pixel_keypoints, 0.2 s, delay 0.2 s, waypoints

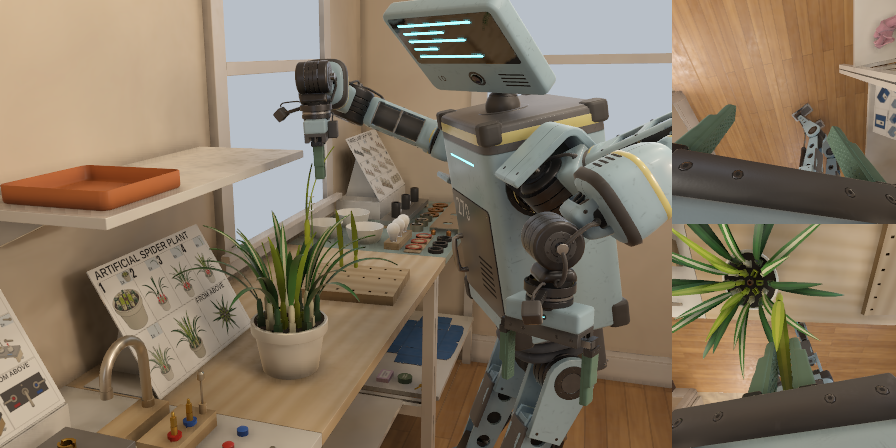R -35 -114 1509, 6 97 24, 8 -24 97, 15. L 299 226 969, 3 97 22, -70 -14 70, 110. Base. Camera 686, -2 -97 -24

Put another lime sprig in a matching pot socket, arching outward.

R473368482477451485476447481 L710615500667714500750755500 B500500500
